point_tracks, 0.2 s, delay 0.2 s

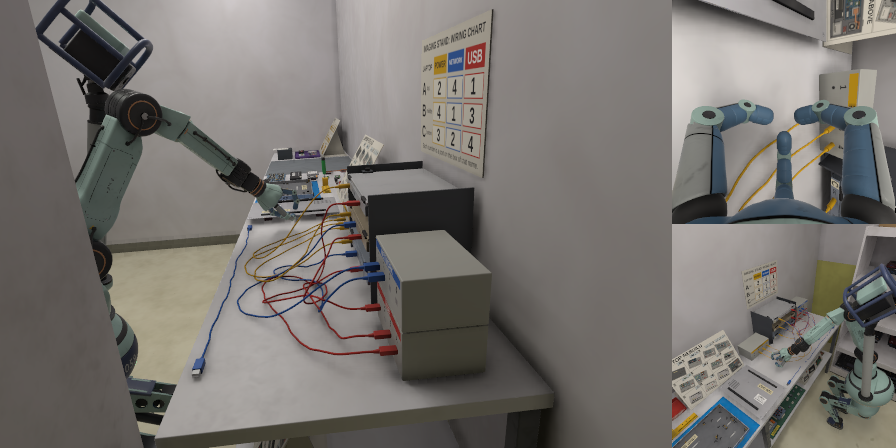R -147 -36 1393, 66 50 56, 74 -30 -60, 27, tips 0 -21 132, 18 11 132, -19 11 132. Base. Camera 448, -6 -95 -31
0: (266.5, 194.0, 1.326)
1: (288.1, 214.9, 1.407)
2: (297.3, 210.6, 1.379)
3: (0.000, -0.021, 0.132)
4: (0.018, 0.011, 0.132)
5: (-0.019, 0.011, 0.132)
base: (0.000, 0.000, 0.000)

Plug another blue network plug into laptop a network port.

0: (253.8, 195.8, 1.309)
1: (267.6, 216.0, 1.410)
2: (279.2, 210.5, 1.399)
4: (0.018, 0.010, 0.132)
